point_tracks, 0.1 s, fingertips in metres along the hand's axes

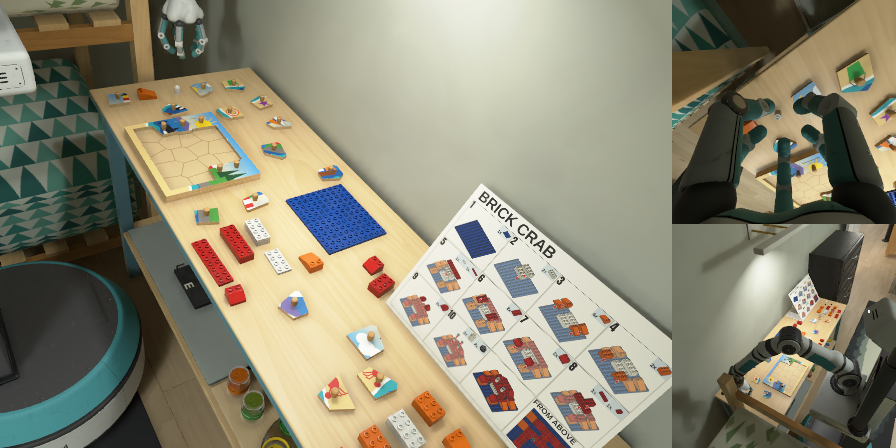R -426 -492 1449, -16 73 67, 58 62 -53, 46, tips 0 -31 147, 30 -9 147, 19 25 146, -18 25 147, -30 -9 146. Base. Camera 792, 16 -73 -67
0: (181.7, 4.8, 1.369)
1: (178.4, 42.9, 1.467)
2: (188.5, 53.2, 1.432)
3 thumb: (0.000, -0.031, 0.147)
4 index: (0.030, -0.009, 0.147)
5 middle: (0.019, 0.025, 0.146)
6 ring: (-0.018, 0.025, 0.147)
7 little: (-0.030, -0.009, 0.146)
base: (0.000, 0.000, 0.000)

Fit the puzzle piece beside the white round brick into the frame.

0: (181.9, 5.3, 1.369)
1: (178.4, 43.4, 1.466)
2: (188.8, 53.6, 1.431)
